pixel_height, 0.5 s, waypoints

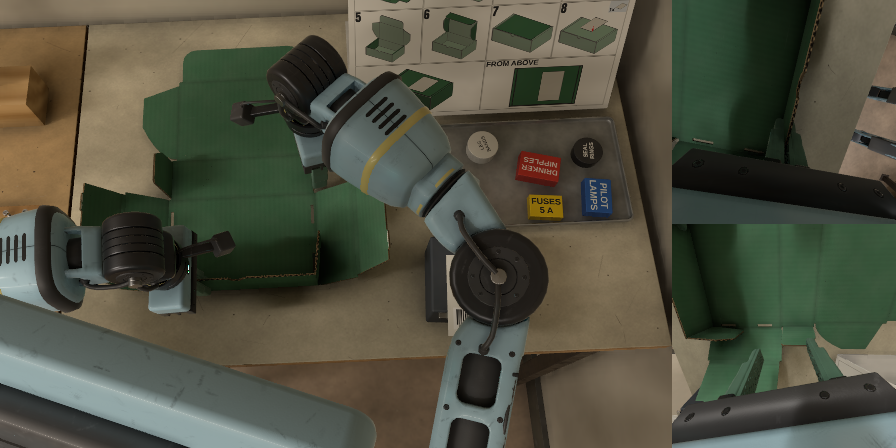R -45 870 404, -1 100 -4, -27 3 96, 60. L -210 947 238, 18 98 3, 5 2 -100, 3. Base. Camera 978, -1 94 33, 100 1 0

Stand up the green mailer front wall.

R313150081504525500500 L202287023499500500497 B500500500
